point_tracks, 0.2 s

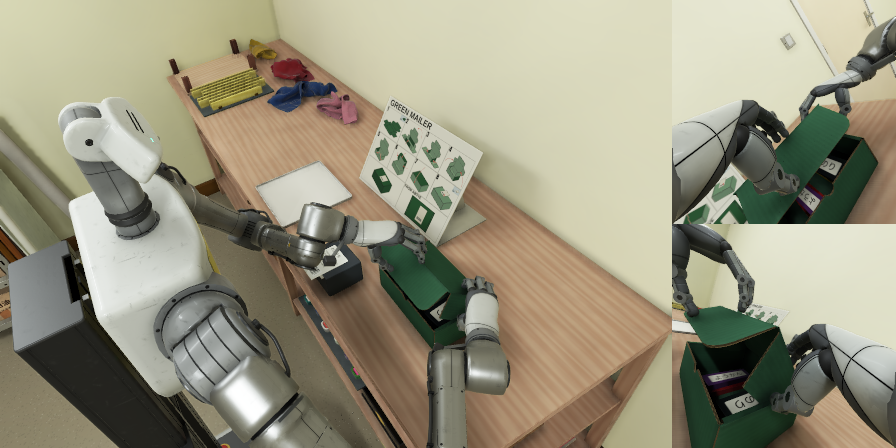R 292 184 1080, 0 10 99, 30 -95 10, 56, tips 14 20 133, 24 93 135, 7 91 135, -11 91 132. L 160 90 1098, 54 62 58, -84 39 37, 62, tips 12 -12 134, 25 -90 135, 7 -90 135, -12 -91 131. Base. Camera 1016, -13 -73 -68
0: (478.4, 307.1, 0.961)
1: (458.2, 319.4, 1.076)
2: (467.1, 287.3, 1.084)
3: (0.014, 0.020, 0.133)
4: (0.024, 0.093, 0.135)
5: (0.007, 0.091, 0.135)
6: (-0.011, 0.091, 0.132)
10: (378.7, 230.2, 1.029)
11: (388.1, 267.8, 1.113)
12: (419.6, 255.1, 1.083)
13: (0.012, -0.012, 0.134)
14: (0.025, -0.090, 0.135)
15: (0.007, -0.090, 0.135)
16: (-0.012, -0.091, 0.131)
base: (0.000, 0.000, 0.000)

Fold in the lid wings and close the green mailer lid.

0: (477.9, 308.7, 0.967)
1: (457.2, 323.2, 1.082)
2: (467.5, 286.4, 1.090)
3: (0.012, 0.007, 0.134)
4: (0.024, 0.091, 0.135)
5: (0.007, 0.091, 0.136)
10: (383.6, 233.5, 1.045)
11: (392.5, 270.4, 1.129)
12: (423.8, 258.0, 1.099)
